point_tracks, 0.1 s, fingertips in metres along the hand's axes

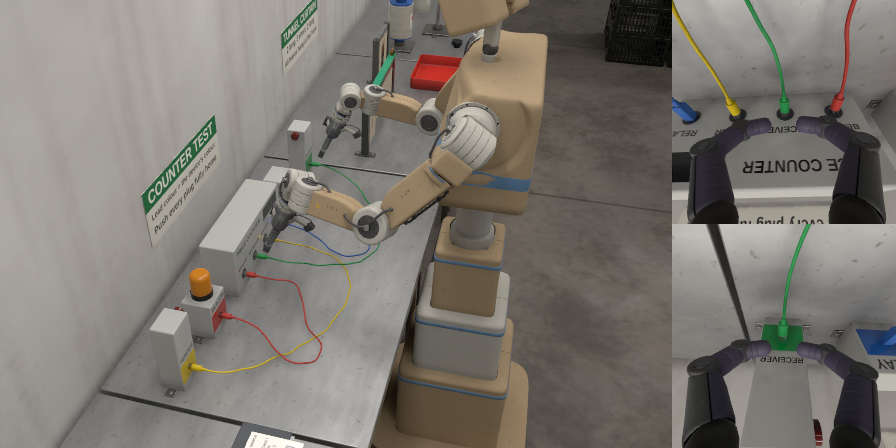R -45 -236 2338, -38 68 63, -25 58 -78, 26, tips 0 -21 130, 0 21 130. L -181 55 1943, -37 68 63, -28 57 -77, 25, tips 0 21 130, 0 -21 130. Base. Camera 1289, -1 -81 -59
0: (335.2, 124.1, 2.263)
1: (323.2, 148.4, 2.356)
2: (319.5, 155.3, 2.321)
3 thumb: (0.000, -0.021, 0.130)
4 index: (0.000, 0.021, 0.130)
10: (283.4, 213.0, 1.867)
11: (266.3, 247.8, 1.925)
12: (272.0, 238.2, 1.960)
13 thumb: (0.000, 0.021, 0.130)
14 index: (0.000, -0.021, 0.130)
base: (0.000, 0.000, 0.000)

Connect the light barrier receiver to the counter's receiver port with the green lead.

0: (341.8, 120.6, 2.249)
1: (329.5, 145.3, 2.342)
2: (325.9, 152.1, 2.307)
3 thumb: (0.000, -0.022, 0.129)
10: (290.9, 209.7, 1.853)
11: (273.8, 245.0, 1.911)
12: (279.5, 235.3, 1.946)
